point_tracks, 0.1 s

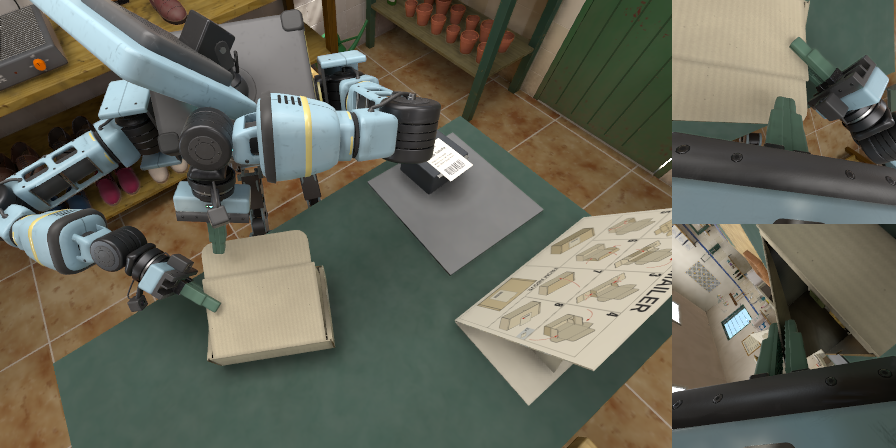R -232 152 639, 86 51 0, -2 3 100, 5. L -211 39 605, -15 77 63, -98 -3 -19, 0. Base. Camera 734, -7 -49 -87
0: (159.0, 270.8, 0.638)
1: (211.0, 304.3, 0.626)
2: (215.5, 301.6, 0.651)
10: (212.5, 189.5, 0.530)
11: (212.2, 244.6, 0.603)
12: (223.9, 244.8, 0.607)
base: (0.000, 0.000, 0.000)

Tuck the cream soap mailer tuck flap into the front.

0: (159.1, 271.1, 0.638)
1: (211.3, 304.3, 0.627)
2: (215.6, 301.6, 0.651)
10: (211.0, 189.6, 0.530)
11: (211.1, 245.0, 0.603)
12: (222.8, 245.1, 0.606)
